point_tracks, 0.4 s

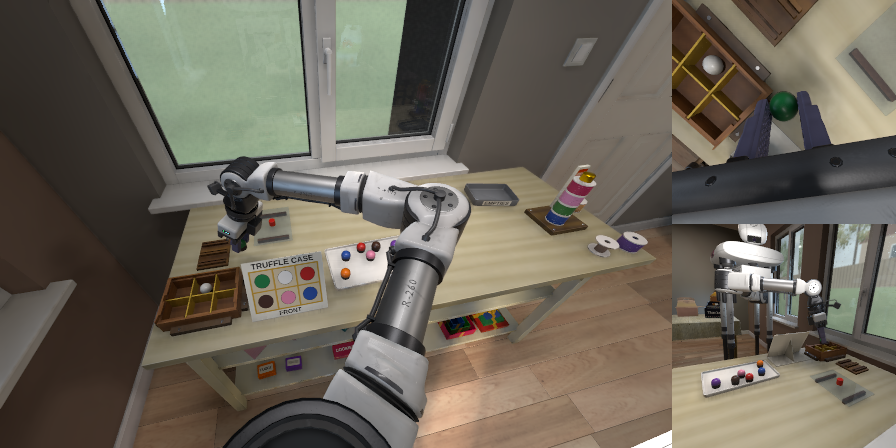R -248 49 671, -28 63 72, 33 -64 69, 27. Base. Camera 1371, 0 -74 -68
0: (240.7, 211.2, 0.584)
1: (234.3, 248.3, 0.655)
2: (245.0, 235.7, 0.687)
base: (0.000, 0.000, 0.000)

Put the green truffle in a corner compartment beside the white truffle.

0: (188.0, 226.9, 0.574)
1: (188.5, 267.5, 0.635)
2: (195.5, 253.2, 0.669)
